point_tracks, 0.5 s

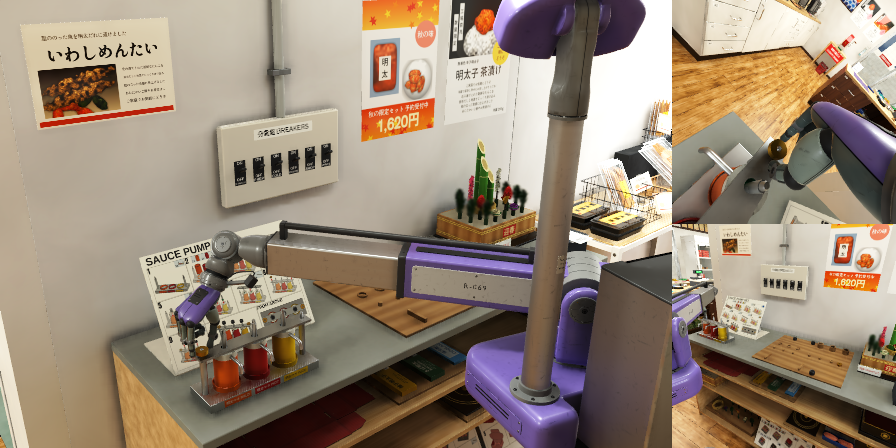R -299 273 1472, 1 93 36, -65 28 -71, 16, tips 15 23 122, 15 71 123, 6 36 87, -8 32 78, -18 32 70. Base. Camera 925, 0 -93 -36
0: (195.4, 298.0, 1.430)
1: (206.3, 343.2, 1.485)
2: (193.5, 349.8, 1.460)
3: (0.015, 0.023, 0.122)
4: (0.015, 0.071, 0.123)
5: (0.006, 0.036, 0.087)
6: (-0.008, 0.032, 0.078)
7: (-0.018, 0.032, 0.070)
base: (0.000, 0.000, 0.000)

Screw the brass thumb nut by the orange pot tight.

0: (195.7, 298.3, 1.429)
1: (205.8, 344.1, 1.482)
2: (194.7, 349.5, 1.461)
3: (0.015, 0.028, 0.122)
6: (-0.008, 0.031, 0.077)
7: (-0.017, 0.033, 0.070)
